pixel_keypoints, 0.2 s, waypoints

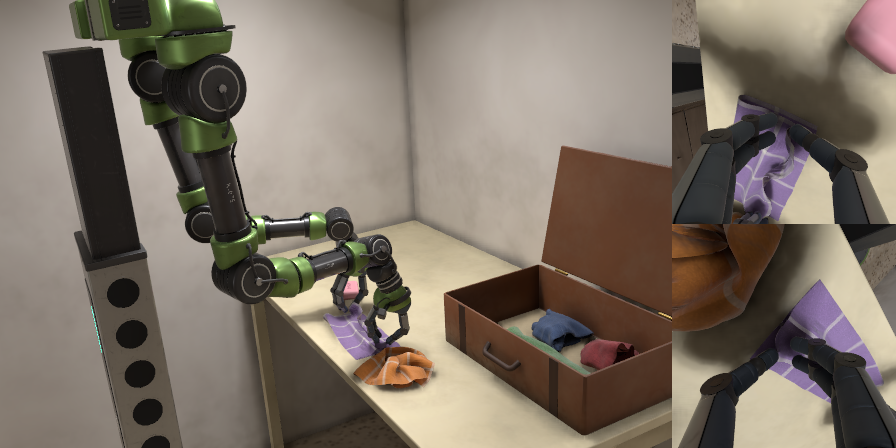R 119 278 1644, -13 88 46, -94 -26 22, 13, tips 0 -15 145, 12 15 147, -12 16 147. L 33 224 1833, -14 98 12, 83 6 55, 14, tips 0 15 145, 12 -16 146, -12 -16 147. Base. Camera 815, -9 -95 -31

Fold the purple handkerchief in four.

R557607499563673496536660502t500480500i500518500m500517500 L520556501523619507502619495t500520500i500482501m500482500
